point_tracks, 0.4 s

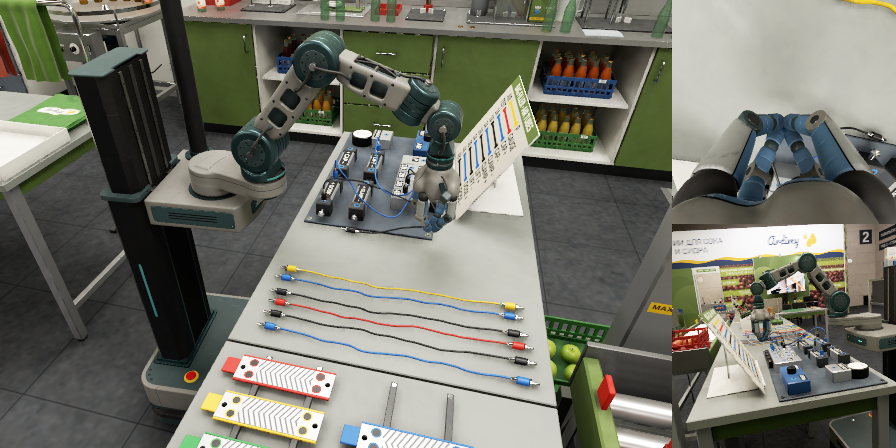R 229 -2 1127, 1 81 59, -70 -41 58, 4, tips 0 -12 159, 11 0 159, 0 12 159, -10 0 160. Base. Camera 1584, -1 -81 -59
0: (436.1, 178.9, 1.057)
1: (434.2, 224.2, 1.120)
2: (425.9, 220.0, 1.134)
3: (0.000, -0.012, 0.159)
4: (0.011, 0.000, 0.159)
5: (0.000, 0.012, 0.159)
6: (-0.010, 0.000, 0.160)
base: (0.000, 0.000, 0.000)

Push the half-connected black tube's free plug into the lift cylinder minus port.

0: (435.7, 181.6, 1.061)
1: (433.2, 226.2, 1.126)
2: (426.4, 222.7, 1.137)
3: (0.000, -0.001, 0.153)
4: (-0.002, 0.000, 0.151)
5: (0.000, -0.002, 0.151)
6: (0.005, 0.000, 0.151)
